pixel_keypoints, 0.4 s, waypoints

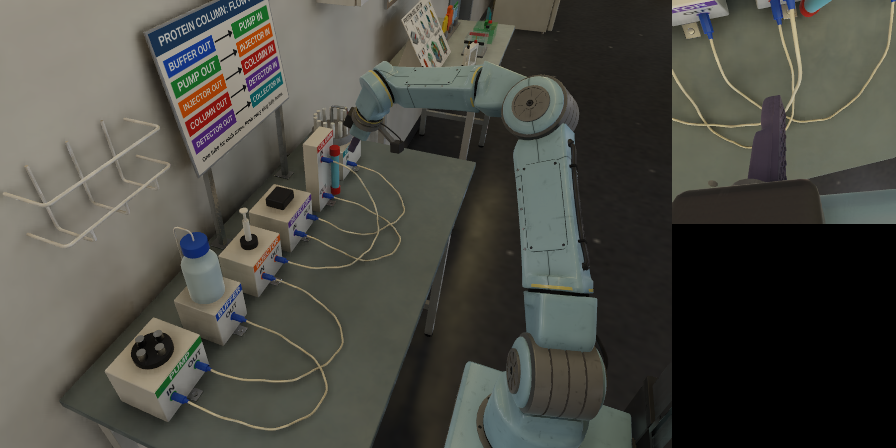R 41 -186 1132, -28 48 83, 38 -74 56, 69. Base. Camera 821, -2 -77 -64

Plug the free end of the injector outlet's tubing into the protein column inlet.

R548317472522392467537355475 B500500500
